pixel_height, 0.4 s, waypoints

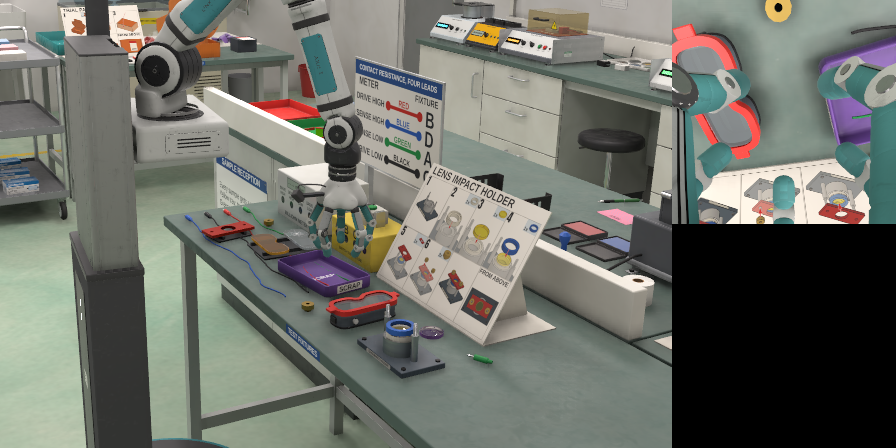R 22 717 1979, 0 100 0, 58 0 81, 81, tips 0 -49 147, 46 -15 147, 29 39 147, -29 39 147, -46 -15 147. Base. Camera 861, 1 32 95, 100 -2 0

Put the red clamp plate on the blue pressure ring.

R312225137501509500501t500500500i500500500m500500500r500500500l500500500 B500500500
